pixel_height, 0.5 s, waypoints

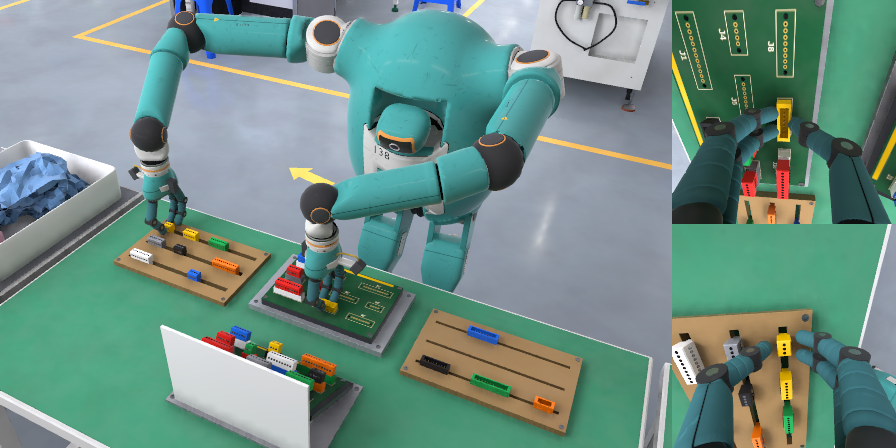R -373 848 1173, 2 100 4, 45 -5 89, 26, tips 0 -22 145, 12 21 147, -12 21 146. L -9 830 900, 3 100 6, -49 6 -87, 9, tips 0 13 145, 12 -14 146, -12 -13 147. Base. Camera 880, 1 58 81, 100 -2 0

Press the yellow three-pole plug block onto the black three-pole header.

R167222032500500500486t500508500i500491500m500492500 L324303039500500500491t500484493i500512495m500515494
